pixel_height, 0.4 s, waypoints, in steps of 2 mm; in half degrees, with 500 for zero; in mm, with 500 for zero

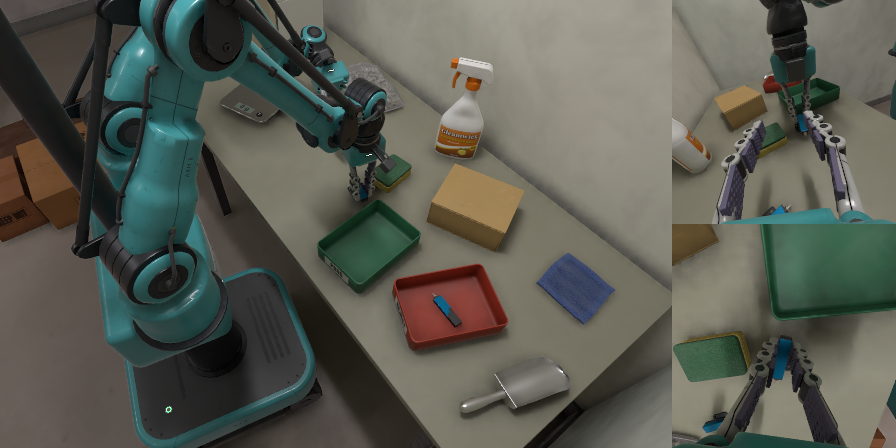R 54 789 676, 2 100 -3, -91 0 -41, 17. L 31 700 817, 38 26 -88, -92 0 -40, 58. Camera 1583, -1 81 59, 100 1 0

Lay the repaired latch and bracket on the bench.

R359195387500500500483 L350117442500501500500
